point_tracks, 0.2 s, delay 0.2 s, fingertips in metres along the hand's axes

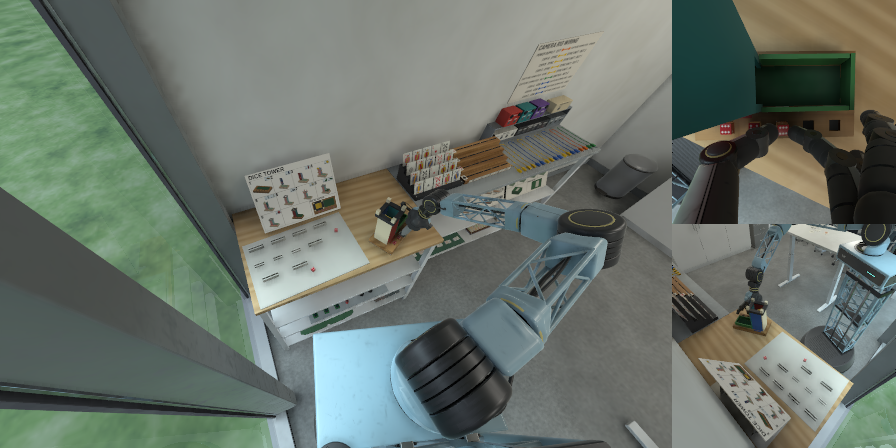R 337 30 1262, -21 42 88, 67 -60 44, 12, tips 0 -20 175, 30 105 171, 0 15 178, -30 105 171. Camera 1080, 0 -60 -80
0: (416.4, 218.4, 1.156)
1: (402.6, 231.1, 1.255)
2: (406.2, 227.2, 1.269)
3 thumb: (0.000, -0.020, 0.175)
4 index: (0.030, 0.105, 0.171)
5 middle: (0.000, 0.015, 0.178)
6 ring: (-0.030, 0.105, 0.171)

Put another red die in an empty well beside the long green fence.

0: (416.5, 218.0, 1.154)
1: (403.5, 230.1, 1.256)
2: (405.7, 227.6, 1.265)
3 thumb: (0.000, -0.016, 0.174)
5 middle: (0.000, 0.009, 0.175)
